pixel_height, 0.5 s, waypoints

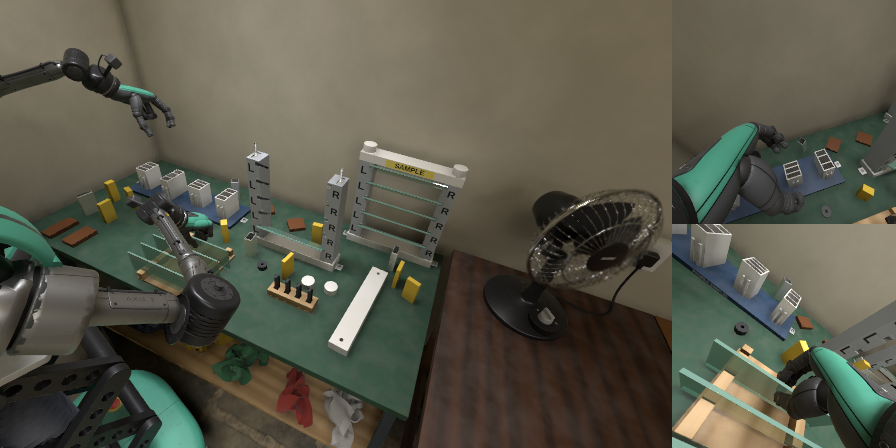R -348 667 705, 0 100 0, 40 0 92, 0, tips 15 40 124, 24 55 125, 7 55 125, -10 40 63, -21 39 56. L -478 403 904, 42 89 -15, -34 0 -94, 65, tips 15 -6 124, 24 -86 125, 6 -87 125, -10 -41 66, -22 -39 59. Base. Camera 721, 6 62 78, 99 -10 0

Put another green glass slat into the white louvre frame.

R193219140503500499499t502516494i498492497m499493497r500501495l500501497 L159126319500500500501t500500500i500499500m500499500r500500500l501500500 B500500500
